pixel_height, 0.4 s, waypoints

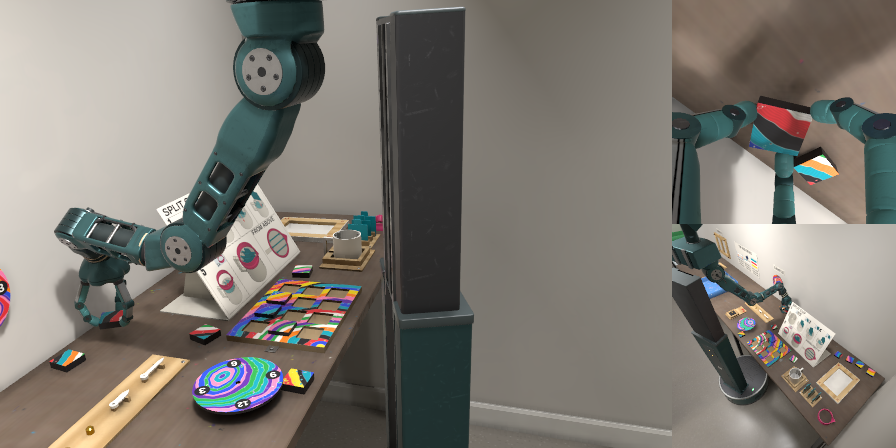R -520 542 1038, -4 100 3, -2 3 -100, 52, tips 0 -34 152, 30 17 152, -29 17 152. Base. Camera 602, -2 33 94, 100 6 0

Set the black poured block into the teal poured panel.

R139295103516509525485t500511497i485491494m515492494 B500500500
